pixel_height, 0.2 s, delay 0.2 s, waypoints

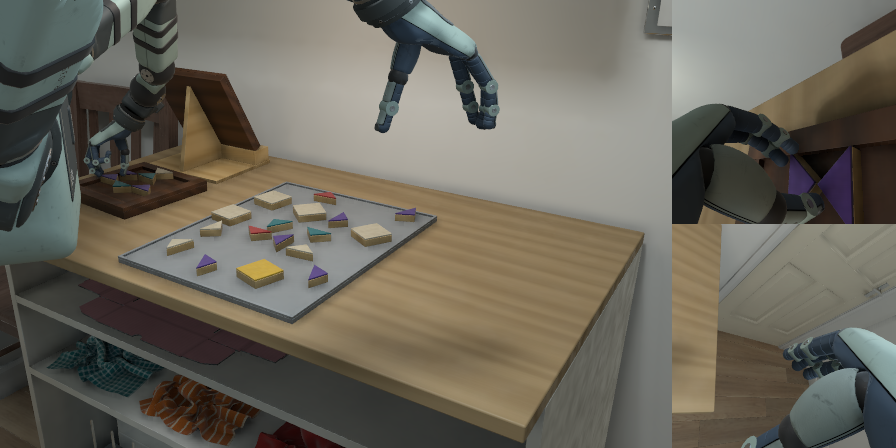R 93 162 661, 0 100 0, 96 0 30, 81, tips 13 -10 103, 18 89 104, 3 90 105, -11 90 102. L -476 457 1402, -1 100 -1, 100 1 1, 35, tips 13 -15 105, 20 -63 105, 5 -63 105, -8 -34 55. Base. Camera 499, 0 38 92, 100 0 0

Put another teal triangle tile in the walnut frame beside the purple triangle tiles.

R430118337500500500500 L113161061500500500494t500495499i500502500m500502500r500500500 B500500500
